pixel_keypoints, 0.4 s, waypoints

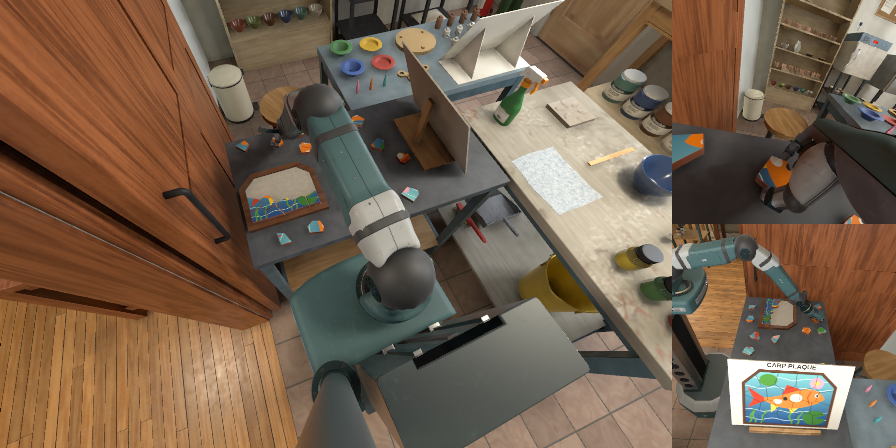R -236 -334 1050, -41 38 83, 4 -90 43, 27, tips 16 16 124, 15 74 125, 6 43 73. Base. Camera 817, 0 -43 -90

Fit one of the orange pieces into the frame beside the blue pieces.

R437337493441379503439369496t499505500i500496500m500500496 B500500500
